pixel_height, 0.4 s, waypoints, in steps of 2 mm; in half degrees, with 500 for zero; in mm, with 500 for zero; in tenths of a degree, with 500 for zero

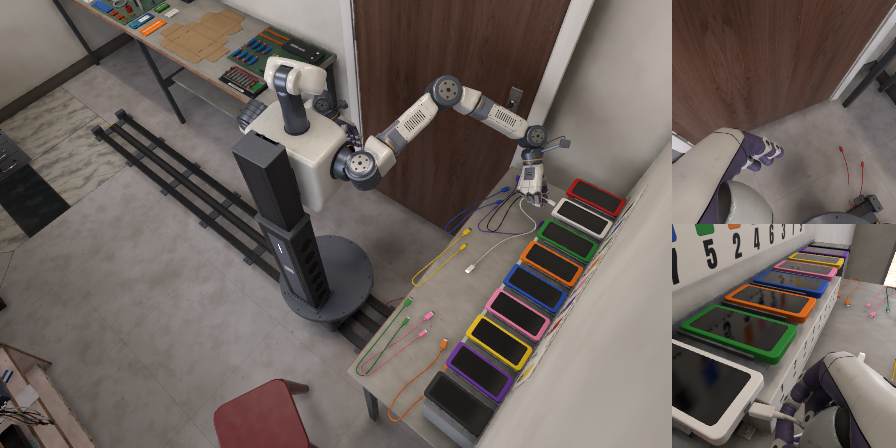R 559 1191 803, 47 82 -33, -56 -2 -83, 0, tips 18 40 105, 20 49 107, 7 45 63, -10 42 57, -22 42 51. L -78 1320 1238, 6 74 -67, -68 -46 -57, 96, tips 15 12 123, 21 -106 124, 4 -106 125, -13 -107 122, -28 -104 102. Base. Camera 2104, -9 84 54, 99 10 0

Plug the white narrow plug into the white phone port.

R544201460513511515500t502514492i503487489m500500500r500500500l501499501 L349145392 B500500499
